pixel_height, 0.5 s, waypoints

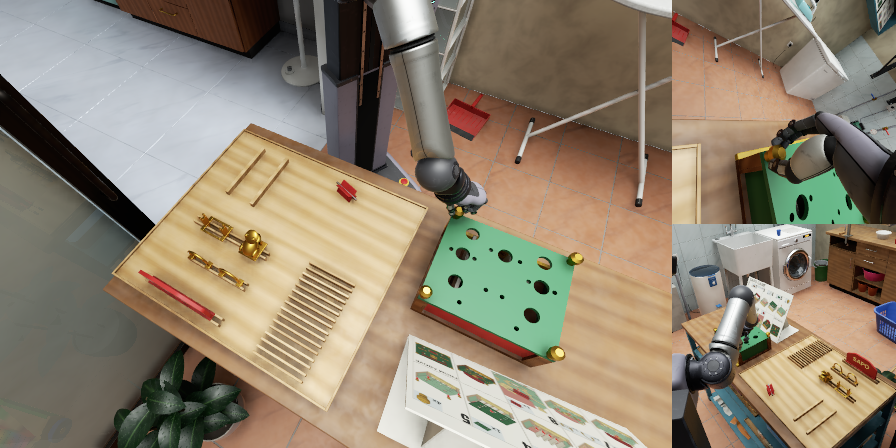R 249 630 381, 0 100 1, 98 0 18, 15, tips 8 25 103, 21 49 104, 7 56 105, -9 36 47. Base. Camera 748, -2 88 48, 100 3 0

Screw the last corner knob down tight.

R458209119499443499510t500494500i501507500m500506500r500500501 B500500500
